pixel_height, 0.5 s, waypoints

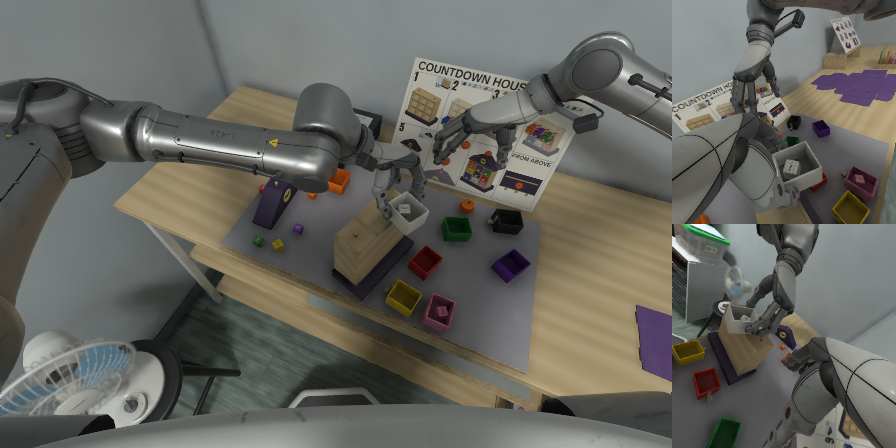R 268 445 454, 0 100 0, -97 0 23, 104, tips 9 -10 133, 25 112 135, 6 113 135, -11 113 131. L 122 463 359, 22 93 -30, -82 1 -58, 45, tips 13 -20 134, 26 -80 135, 7 -80 135, -11 -47 60. Base. Head -2 55. Camera 686, 0 83 56, 100 0 0

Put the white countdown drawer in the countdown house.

R469160241500500500500t500500500i500500500m500500500r500500500 L345184204499488500485t501477495i499513498m500512497r500500500
